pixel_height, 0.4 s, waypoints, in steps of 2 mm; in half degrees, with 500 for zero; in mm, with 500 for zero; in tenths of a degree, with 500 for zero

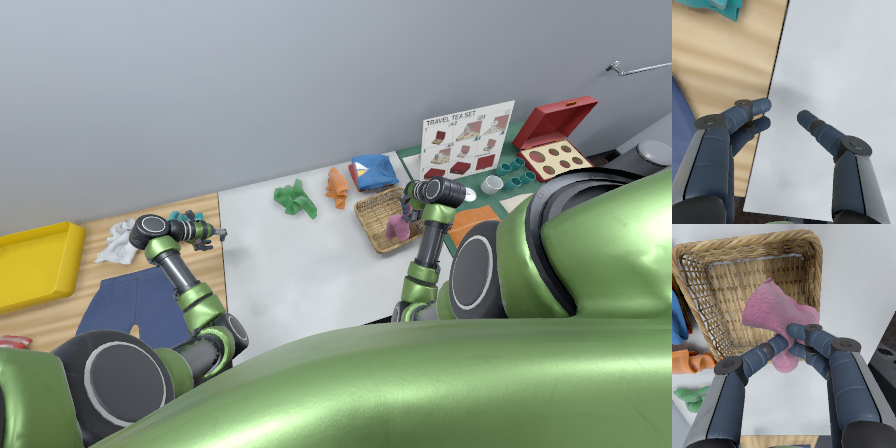R 251 717 389, 1 100 -1, 41 -2 -91, 0, tips 0 -4 143, 12 11 145, -12 11 145. L -438 775 305, -4 99 13, 90 -2 44, 28, tips 0 23 146, 12 -22 146, -12 -22 146. Base. Camera 1682, 0 90 44, 100 0 0

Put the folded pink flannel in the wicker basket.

R390210431507500503500t500521487i500483492m500483492 L214240454500500500499t500500500i500500500m500500500 B500500500
